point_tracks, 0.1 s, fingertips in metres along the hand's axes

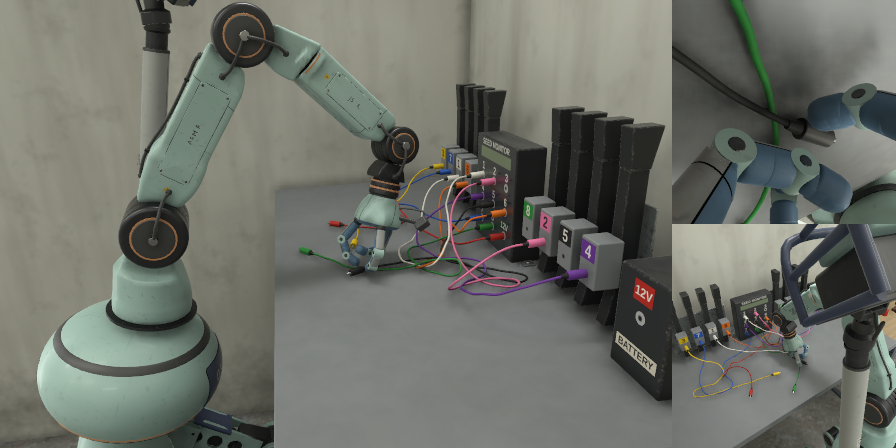R 60 89 1059, -22 97 12, -76 -9 -65, 35, tips 0 28 102, 20 12 133, -21 12 132. Base. Camera 447, -6 -94 -33
0: (378.5, 209.4, 1.045)
1: (374.7, 268.0, 1.077)
2: (355.1, 267.0, 1.042)
3 thumb: (0.000, 0.028, 0.102)
4 index: (0.020, 0.012, 0.133)
5 middle: (-0.021, 0.012, 0.132)
base: (0.000, 0.000, 0.000)

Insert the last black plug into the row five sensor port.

0: (378.7, 210.6, 1.047)
1: (375.0, 269.2, 1.079)
2: (355.4, 268.3, 1.043)
5 middle: (-0.021, 0.013, 0.132)
